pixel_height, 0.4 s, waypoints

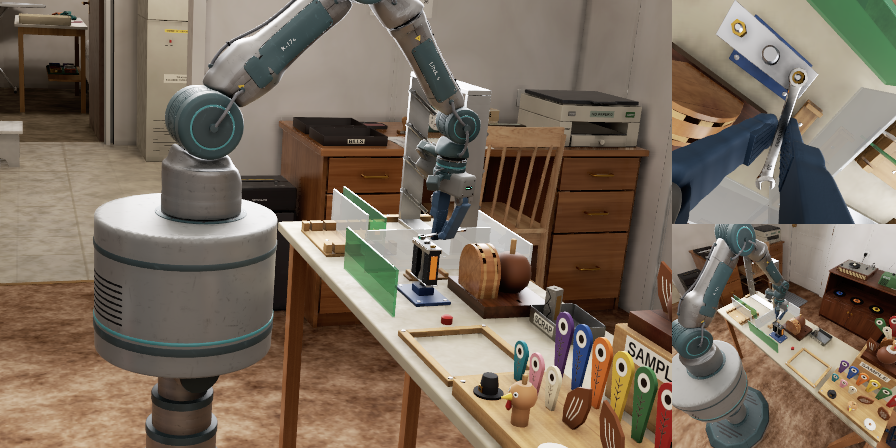R 260 539 1926, -5 100 6, -63 -8 77, 9. Base. Camera 658, 2 26 96, 100 -7 0

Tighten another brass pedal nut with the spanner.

R438232122500494500491 B500500500
